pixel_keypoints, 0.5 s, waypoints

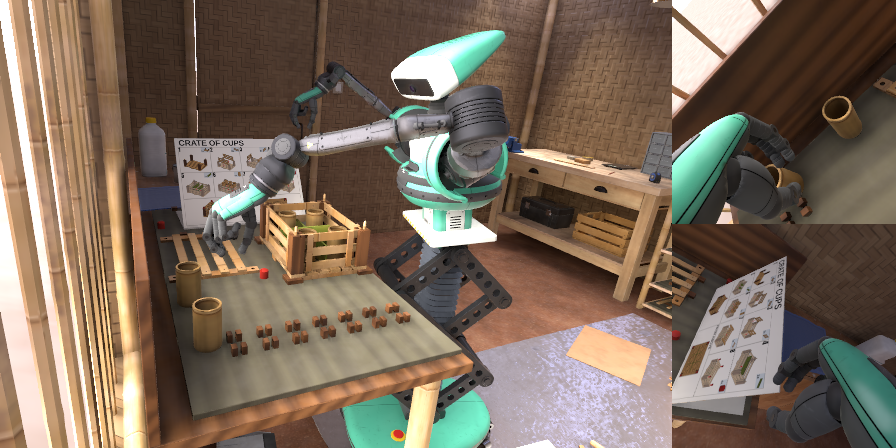R -116 -359 1573, -8 94 32, -99 -3 -16, 24, tips 15 27 124, 24 67 125, 6 66 126, -10 40 66, -21 39 60. L -203 46 849, -8 94 33, 97 -1 25, 24, tips 15 -27 124, 23 -66 125, 6 -66 126, -10 -40 66, -21 -39 59. Base. Camera 512, 8 -94 -32

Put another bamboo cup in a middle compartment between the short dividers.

R469299500471351499462350500t500500500m500500500r500501500l500501500 L360498402374590417347599390t500500500i500499500m500500500r500500500l500500500 B500500500
